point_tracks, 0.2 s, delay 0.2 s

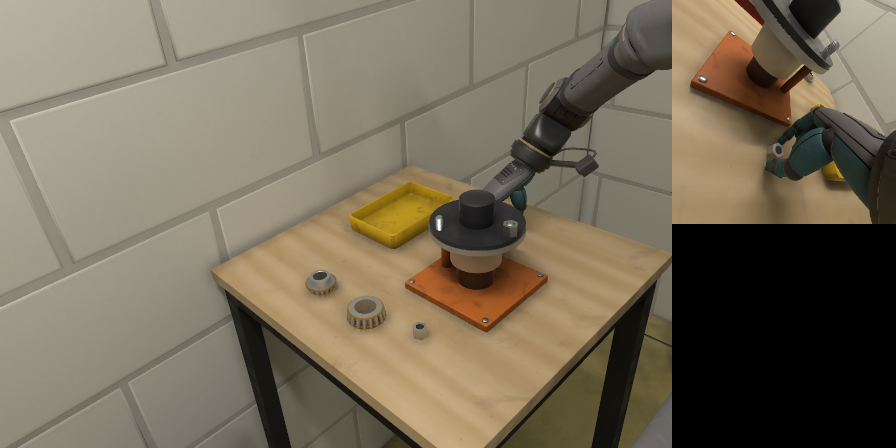R 263 13 873, 12 85 51, -97 21 -12, 15, tips 12 20 104, 13 58 106, 6 36 57. Base. Camera 504, -12 -85 -51
0: (501.4, 163.2, 0.811)
1: (508.8, 228.7, 0.875)
2: (488.6, 233.3, 0.871)
3: (0.012, 0.020, 0.104)
4: (0.013, 0.058, 0.106)
5: (0.006, 0.036, 0.057)
base: (0.000, 0.000, 0.000)

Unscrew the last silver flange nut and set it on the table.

0: (503.6, 133.0, 0.780)
1: (510.5, 203.4, 0.844)
2: (489.3, 207.4, 0.841)
5: (0.006, 0.036, 0.062)
